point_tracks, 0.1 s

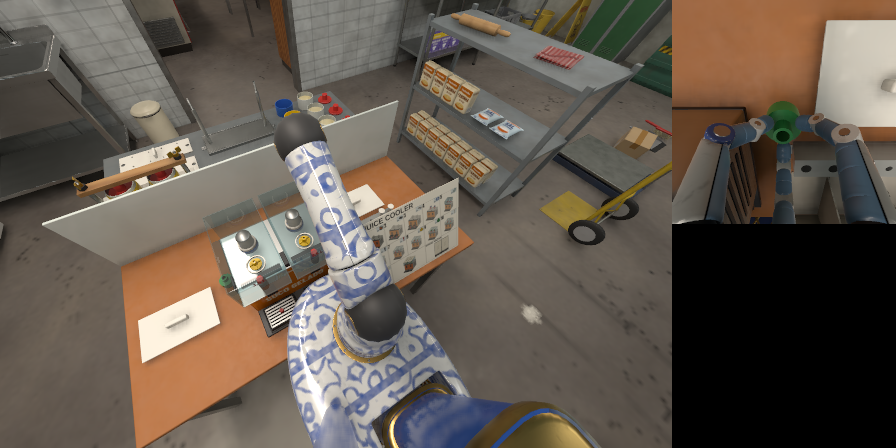R -46 -20 977, 0 55 84, 100 1 0, 31, tips 0 -22 147, 20 12 147, -21 12 147. Base. Camera 879, 0 -55 -84
0: (322.5, 199.8, 0.877)
1: (317.6, 218.1, 0.977)
2: (329.9, 218.2, 0.977)
3: (0.000, -0.022, 0.147)
4: (0.020, 0.012, 0.147)
5: (-0.021, 0.012, 0.147)
base: (0.000, 0.000, 0.000)

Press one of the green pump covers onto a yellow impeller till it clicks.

0: (321.9, 191.3, 0.838)
1: (318.8, 211.3, 0.938)
2: (327.9, 211.3, 0.938)
3: (0.000, 0.000, 0.135)
4: (-0.008, -0.004, 0.129)
5: (0.007, -0.004, 0.129)
